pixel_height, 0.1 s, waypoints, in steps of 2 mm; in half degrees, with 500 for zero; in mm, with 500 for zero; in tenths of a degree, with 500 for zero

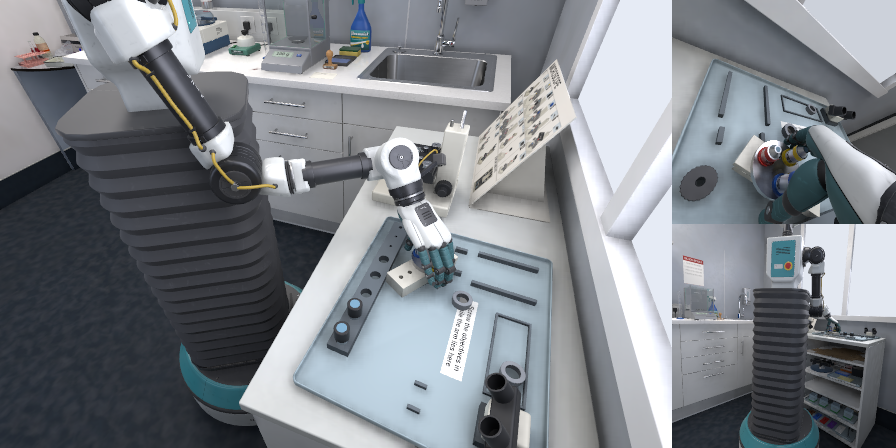R 173 526 496, 0 100 0, 55 0 -84, 96, tips 15 -8 124, 21 103 125, 4 103 125, -12 103 122, -28 102 104. Base. Camera 1382, -2 65 76, 100 3 0

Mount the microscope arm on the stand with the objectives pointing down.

R426260429500500499488t500507500i500494500m500495499r500495500l500496502 B500500500
